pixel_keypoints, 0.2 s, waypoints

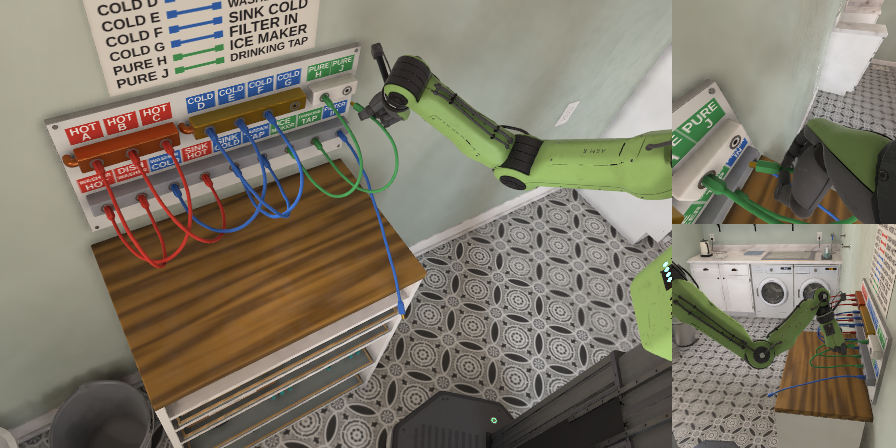R 66 -231 1119, -64 31 70, 67 -21 71, 0, tips 17 36 106, 19 53 108, 6 45 62, -10 43 55. Base. Camera 1904, 13 -59 -80

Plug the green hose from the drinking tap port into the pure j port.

R561290515523334519530334518t504525482i506477480m500500501r500499500 B500500500
